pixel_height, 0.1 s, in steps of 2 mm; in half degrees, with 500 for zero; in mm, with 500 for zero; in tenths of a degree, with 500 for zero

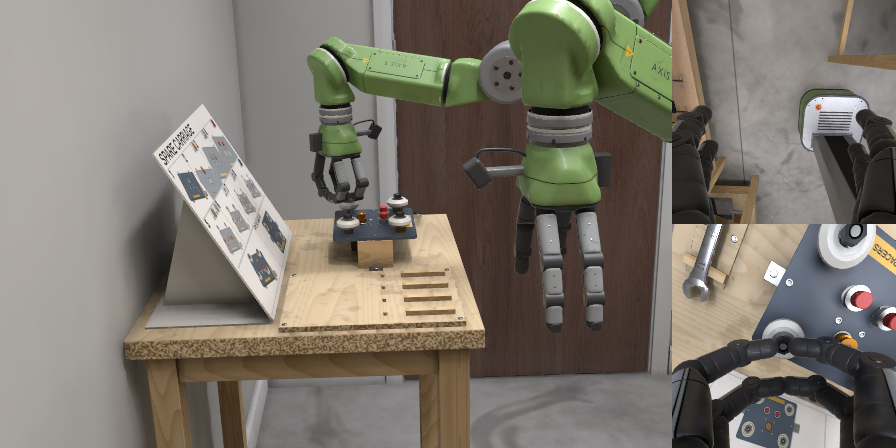R -14 433 1520, 0 100 0, 49 0 -87, 8, tips 18 -12 131, 18 12 131, -18 6 128, -18 -6 128. L 203 327 800, 0 100 0, 1 0 100, 126, tips 18 74 147, 18 -74 147, -18 -74 147, -18 74 147. Base. Camera 1336, -1 30 95, 100 5 0

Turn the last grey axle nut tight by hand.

R339200451500557500492t500504498i500492496m500499499r500501500 L554286505500500500500 B500500500
